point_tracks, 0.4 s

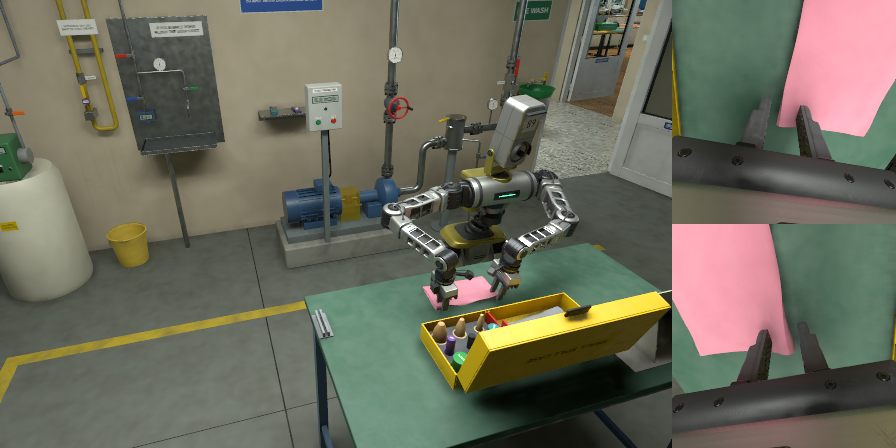R 380 284 1544, 8 79 61, 27 57 -77, 31. L 590 255 1591, -12 82 57, -27 -57 77, 30. Base. Camera 1037, -2 -87 -49
0: (443.6, 278.7, 1.471)
1: (438.1, 297.5, 1.564)
2: (444.6, 307.6, 1.525)
10: (506.4, 267.6, 1.523)
11: (491.5, 287.5, 1.610)
12: (499.1, 297.1, 1.571)
base: (0.000, 0.000, 0.000)

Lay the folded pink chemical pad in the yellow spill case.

0: (443.4, 279.9, 1.475)
1: (438.0, 298.6, 1.568)
2: (444.4, 308.7, 1.529)
10: (506.3, 268.7, 1.526)
11: (491.4, 288.6, 1.613)
12: (499.0, 298.2, 1.574)
